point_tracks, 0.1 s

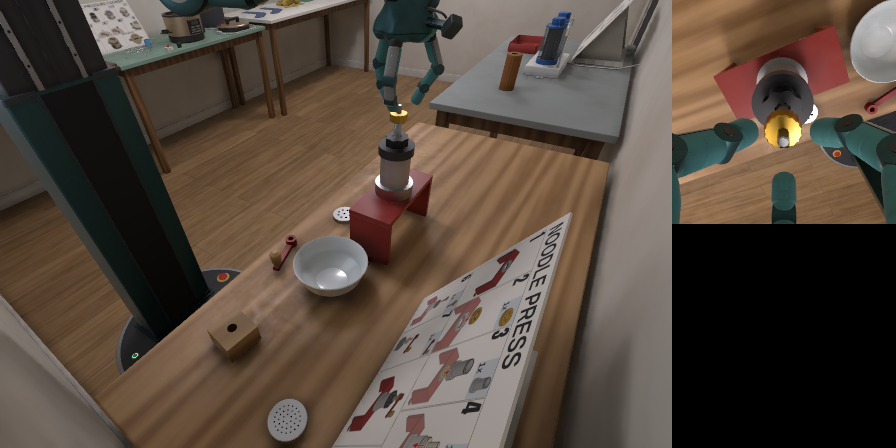R 109 -219 605, 3 77 64, -100 6 -3, 42, tips 0 -29 152, 26 15 152, -26 15 153. Base. Camera 526, -5 -77 -64
0: (405.3, 16.3, 0.528)
1: (416.3, 95.1, 0.605)
2: (380.4, 96.9, 0.604)
3: (0.000, -0.029, 0.152)
4: (0.026, 0.015, 0.152)
5: (-0.026, 0.015, 0.153)
base: (0.000, 0.000, 0.000)

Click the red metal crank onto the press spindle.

0: (398.4, 2.0, 0.516)
1: (414.7, 82.9, 0.593)
2: (378.0, 87.4, 0.591)
3: (0.000, -0.030, 0.153)
4: (0.026, 0.015, 0.153)
